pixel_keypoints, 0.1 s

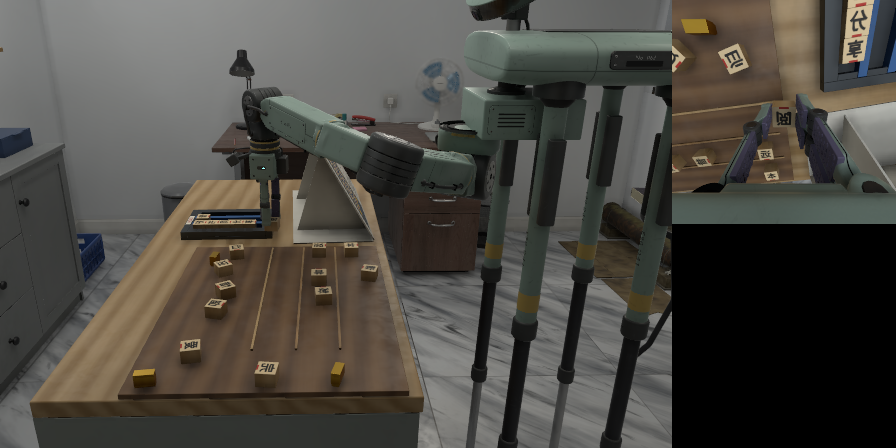R -152 -21 1259, 0 93 37, 11 -37 92, 29. Base. Camera 508, 0 -94 -35

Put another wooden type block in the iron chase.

R426406506425488510432478503 B500500500
